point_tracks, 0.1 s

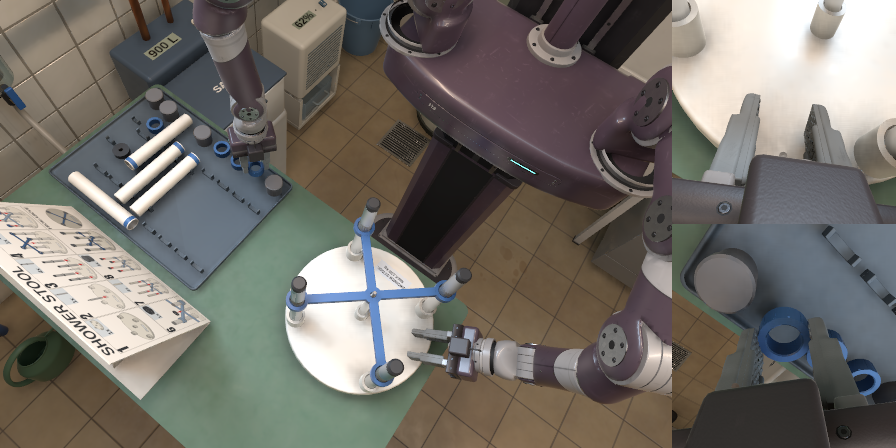R -188 -140 1046, -10 42 90, -96 21 -20, 37. L 165 247 919, -86 -2 51, 27 -86 42, 36. Base. Camera 968, 10 -42 -90
0: (250.5, 131.7, 0.938)
1: (266.3, 160.7, 1.051)
2: (241.8, 165.2, 1.040)
10: (475.6, 353.8, 0.858)
11: (418.6, 330.6, 0.931)
12: (413.1, 357.5, 0.907)
base: (0.000, 0.000, 0.000)

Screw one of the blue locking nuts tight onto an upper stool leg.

0: (249.5, 126.0, 0.896)
1: (265.5, 155.2, 1.011)
2: (246.2, 163.6, 0.999)
10: (474.3, 354.2, 0.864)
11: (417.7, 331.2, 0.938)
12: (412.3, 358.0, 0.914)
